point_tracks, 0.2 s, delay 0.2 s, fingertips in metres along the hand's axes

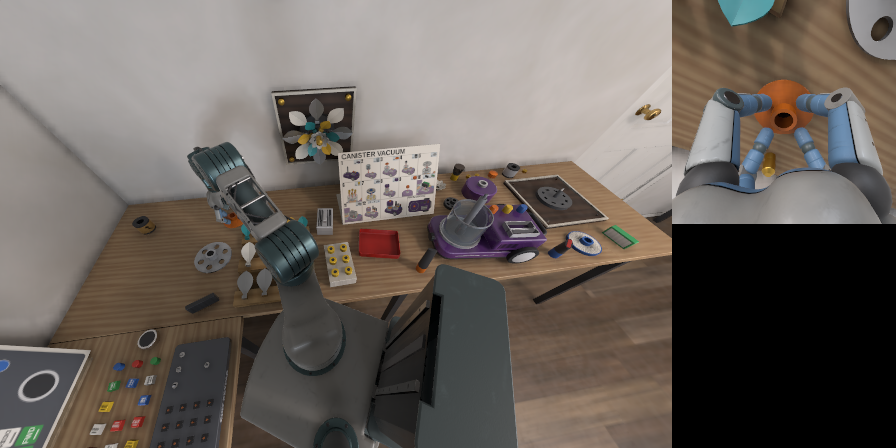R -455 -41 978, 0 62 79, -98 -15 12, 51, tips 0 -35 158, 35 0 158, 0 35 157, -35 0 157. Base. Head -69 52. Camera 781, 0 -62 -79
0: (219.5, 193.9, 0.884)
1: (238.3, 214.8, 0.974)
2: (223.3, 212.5, 0.983)
3 thumb: (0.000, -0.035, 0.158)
4 index: (0.035, 0.000, 0.158)
5 middle: (0.000, 0.035, 0.157)
6 ring: (-0.035, 0.000, 0.157)
base: (0.000, 0.000, 0.000)
head: (-1.204, 0.907)

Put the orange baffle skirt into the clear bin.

0: (219.8, 194.4, 0.886)
1: (237.8, 215.1, 0.977)
2: (224.3, 213.0, 0.984)
3 thumb: (0.000, -0.029, 0.157)
4 index: (0.029, 0.000, 0.158)
5 middle: (0.000, 0.030, 0.157)
6 ring: (-0.031, 0.000, 0.157)
